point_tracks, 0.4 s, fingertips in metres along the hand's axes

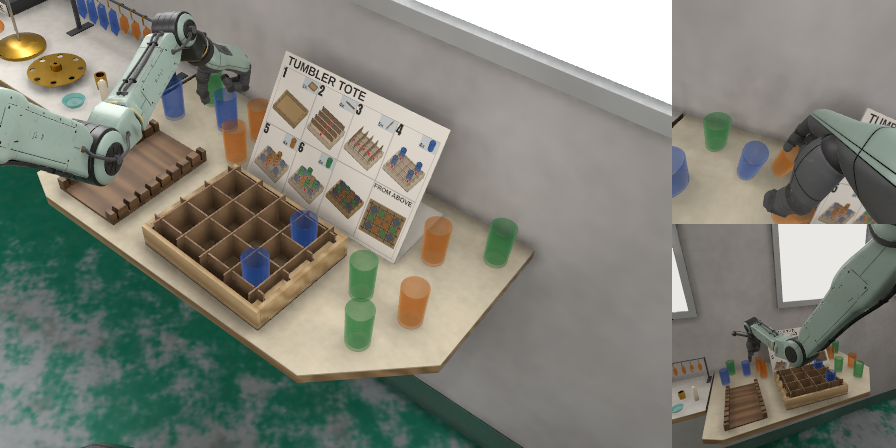R -256 -303 1694, -13 59 80, 82 -38 42, 47, tips 19 11 149, 20 101 150, 8 53 90, -13 48 80. Base. Camera 1160, 3 -70 -72
0: (223.4, 49.2, 1.598)
1: (209.5, 94.6, 1.680)
2: (235.5, 85.6, 1.708)
3 thumb: (0.019, 0.011, 0.149)
4 index: (0.020, 0.101, 0.150)
5 middle: (0.008, 0.053, 0.090)
6 ring: (-0.013, 0.048, 0.080)
base: (0.000, 0.000, 0.000)

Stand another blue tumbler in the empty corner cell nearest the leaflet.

0: (226.3, 41.0, 1.647)
1: (212.9, 86.0, 1.728)
2: (237.4, 76.1, 1.758)
